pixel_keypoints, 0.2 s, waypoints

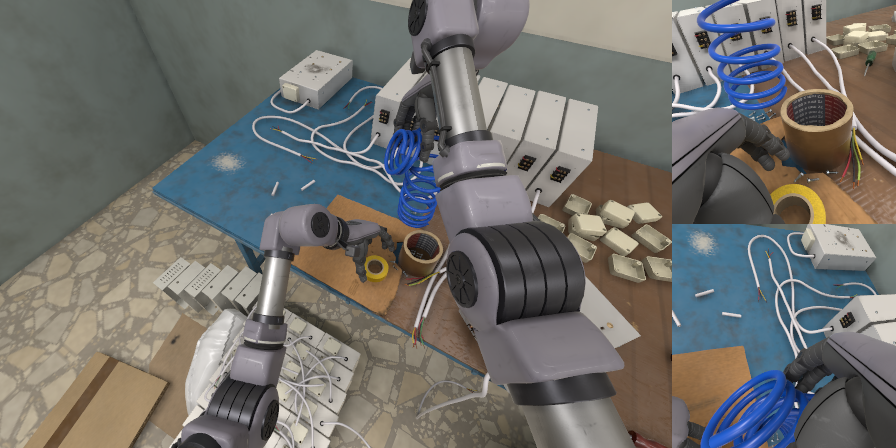R 145 -145 556, -1 84 54, -26 -52 81, 70, tips 15 3 124, 24 89 125, 5 88 125, -14 81 122, -35 80 109. L 91 83 671, 35 74 57, -61 64 -46, 86, tips 15 4 124, 25 -97 126, 5 -97 125, -11 -40 66, -27 -38 60. Base. Head 6 54. Camera 647, 0 -58 -81

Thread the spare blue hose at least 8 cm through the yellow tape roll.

R586279500585394511567375489t500506500i500495500m500497500r500499500l500500500 L523497507525580508550532507t500500500i500500500m500500500r500500500l500500500 B500500500
